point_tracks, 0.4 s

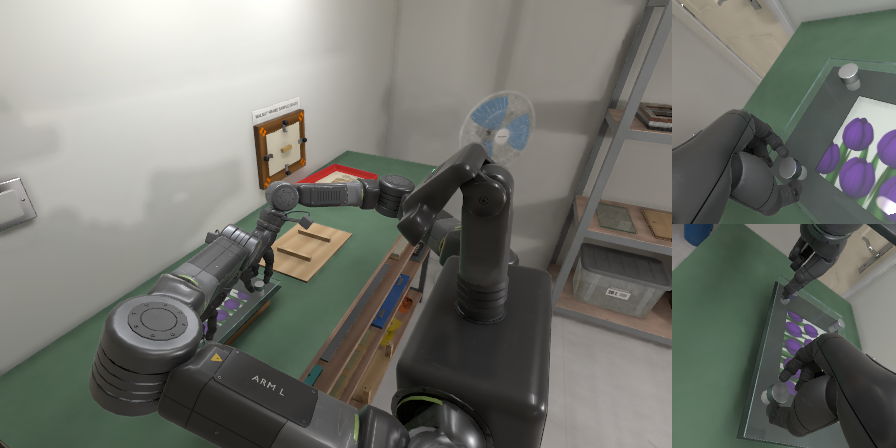R -188 145 892, -1 87 50, -66 37 -66, 16, tips 15 26 125, 15 69 125, 6 43 74, -10 41 66, -21 39 60. L -281 235 738, -1 87 50, 83 -28 49, 17, tips 15 -24 124, 15 -70 125, 6 -43 74, -10 -40 66, -22 -39 59. Base. Camera 652, 1 -87 -50
0: (253.0, 241.1, 0.832)
1: (263.8, 278.9, 0.904)
2: (252.2, 285.8, 0.880)
3: (0.015, 0.026, 0.125)
4: (0.015, 0.069, 0.125)
5: (0.006, 0.043, 0.074)
6: (-0.010, 0.041, 0.066)
7: (-0.021, 0.039, 0.060)
10: (184.5, 293.3, 0.678)
11: (205.6, 335.0, 0.748)
12: (186.9, 342.9, 0.729)
13: (0.015, -0.024, 0.124)
14: (0.015, -0.070, 0.125)
15: (0.006, -0.043, 0.074)
16: (-0.010, -0.040, 0.066)
17: (-0.022, -0.039, 0.059)
base: (0.000, 0.000, 0.000)

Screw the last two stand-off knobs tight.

0: (253.3, 241.0, 0.833)
1: (261.9, 278.7, 0.904)
2: (254.8, 285.9, 0.880)
3: (0.015, 0.027, 0.125)
4: (0.015, 0.062, 0.125)
7: (-0.022, 0.039, 0.059)
10: (184.7, 292.4, 0.678)
11: (202.3, 333.9, 0.748)
12: (189.6, 342.4, 0.728)
13: (0.015, -0.029, 0.124)
14: (0.015, -0.063, 0.125)
16: (-0.010, -0.040, 0.065)
17: (-0.021, -0.039, 0.060)
